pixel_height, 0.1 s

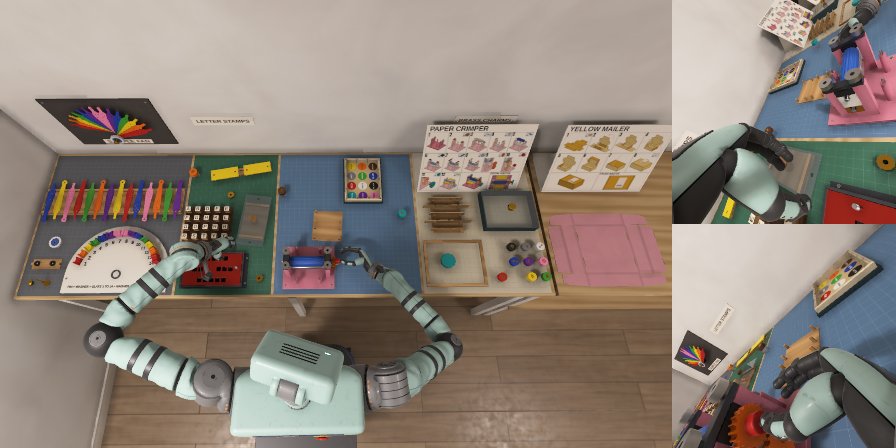R 29 1335 394, -100 0 -1, -1 31 95, 27, tips 13 20 104, 20 60 106, 5 59 106. L -371 1220 375, -1 100 0, -63 -1 -78, 38, tips 13 -14 104, 20 -64 105, 5 -64 105. Base. Camera 1420, 0 93 37, 100 0 0

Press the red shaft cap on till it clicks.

R340256085500501499503t499497501i500500500m500500500 L225251199500500500499t500500500i500500500m500500500 B500500500
